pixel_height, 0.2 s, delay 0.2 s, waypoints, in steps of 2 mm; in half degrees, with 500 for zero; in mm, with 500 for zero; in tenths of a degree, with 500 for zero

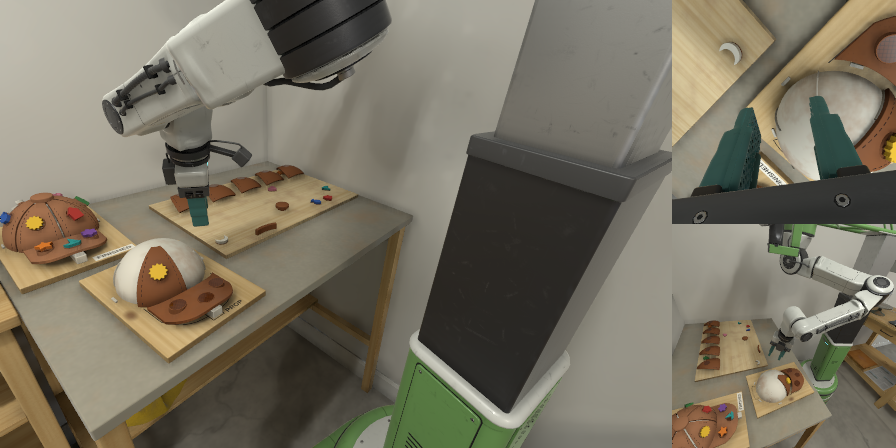R -242 307 589, -6 97 25, 31 25 -92, 41. Base. Camera 1304, 4 47 88, 100 -8 0

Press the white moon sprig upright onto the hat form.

R200210499500500500500 B507507492
